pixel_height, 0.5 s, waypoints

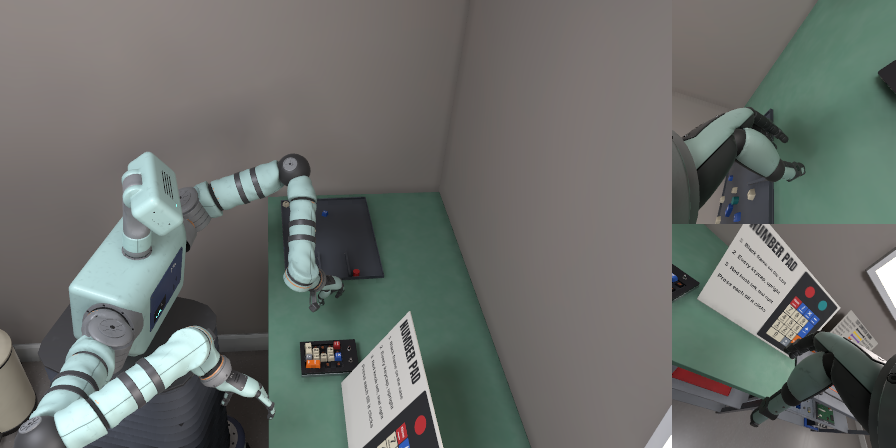R -150 1108 750, 0 100 0, 98 0 -21, 81, tips 13 -10 103, 18 89 104, 3 90 105. L 20 1272 1217, -7 97 22, -85 5 -52, 22, tips 12 -15 105, 12 -63 105, 6 -36 62. Camera 1331, 2 63 77, 100 -3 0

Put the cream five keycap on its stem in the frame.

R247405224500500500500t500500500 L322253059491437490501t500500500m500500500
